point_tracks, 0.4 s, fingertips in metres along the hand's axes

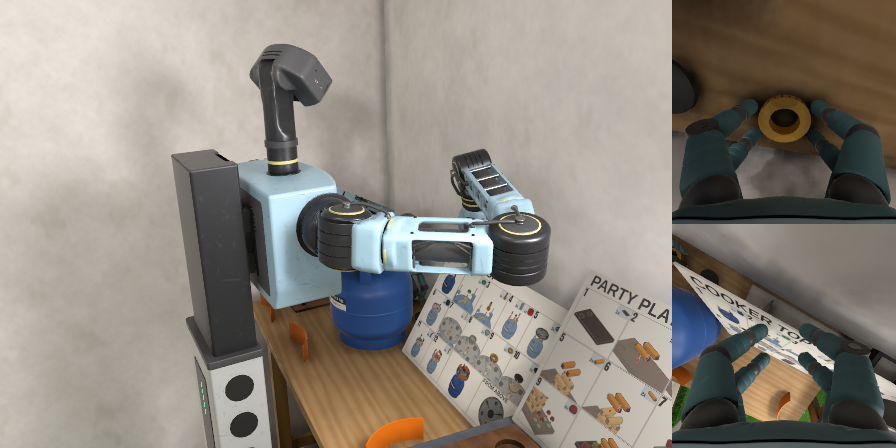R 327 72 1257, 23 84 49, 76 16 -63, 32, tips 19 -24 131, 19 24 131, -19 24 131, -19 -24 131. L 218 217 1713, 5 95 31, -55 -23 80, 54, tips 18 35 131, 19 -35 131, -19 -35 131, -19 35 131. Base. Camera 1466, -5 -95 -31
0: (476.7, 209.3, 1.198)
1: (472.0, 253.2, 1.273)
2: (493.6, 257.8, 1.241)
3 thumb: (0.019, -0.024, 0.131)
4 index: (0.019, 0.024, 0.131)
5 middle: (-0.019, 0.024, 0.131)
6 ring: (-0.019, -0.024, 0.131)
10: (406.8, 258.1, 1.675)
11: (399.5, 291.0, 1.743)
12: (415.5, 299.3, 1.683)
13 thumb: (0.018, 0.035, 0.131)
14 index: (0.019, -0.035, 0.131)
15 middle: (-0.019, -0.035, 0.131)
16 ring: (-0.019, 0.035, 0.131)
base: (0.000, 0.000, 0.000)

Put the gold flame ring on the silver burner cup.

0: (476.9, 209.4, 1.198)
1: (472.2, 253.3, 1.273)
2: (493.6, 257.8, 1.241)
3 thumb: (0.019, -0.023, 0.132)
4 index: (0.019, 0.023, 0.131)
10: (406.8, 258.3, 1.675)
11: (400.4, 291.7, 1.739)
12: (414.4, 298.9, 1.687)
13 thumb: (0.018, 0.030, 0.131)
14 index: (0.019, -0.030, 0.131)
15 middle: (-0.019, -0.030, 0.131)
16 ring: (-0.019, 0.030, 0.131)
